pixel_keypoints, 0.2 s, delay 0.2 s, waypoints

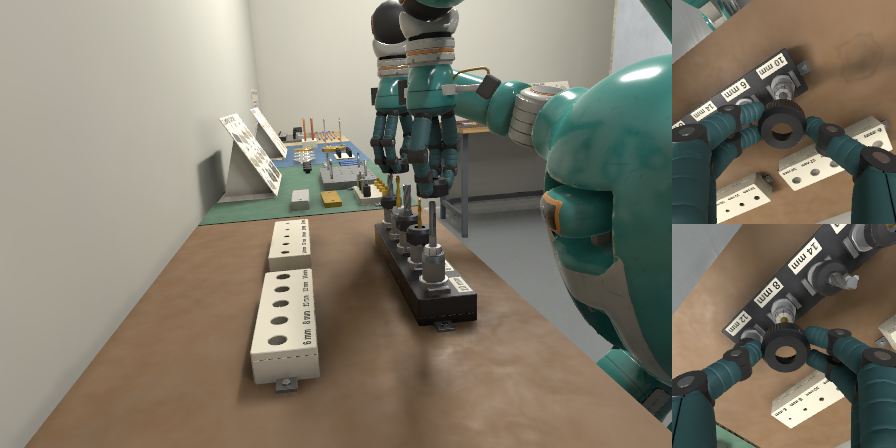R 112 -113 845, 7 96 27, -58 26 -77, 34, tips 0 -25 145, 12 25 146, -12 25 147. L 129 -56 618, 8 96 27, -50 27 -82, 33, tips 0 25 145, 12 -24 146, -12 -26 147. Base. Camera 1175, -7 -96 -27

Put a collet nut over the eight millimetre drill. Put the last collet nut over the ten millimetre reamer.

R558317506565415499555420513t500515495i500489497m500487497 L594317507590459516600450497t500486496i500510497m500512497 B500500500
